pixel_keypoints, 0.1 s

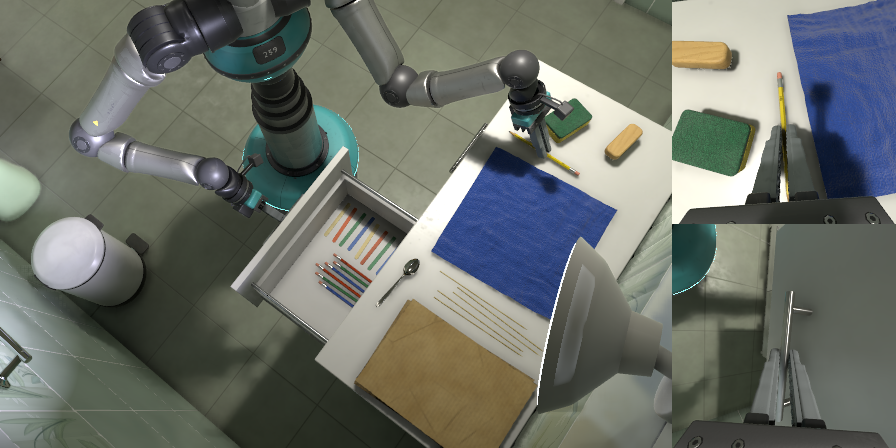R -123 -8 1365, 62 44 65, 60 27 -76, 11. L 440 -157 1202, 45 55 70, -63 75 -19, 6. Camera 1349, -9 -31 -95

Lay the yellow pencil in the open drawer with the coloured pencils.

R413459500446491497450494503 L691321490700391487706381487
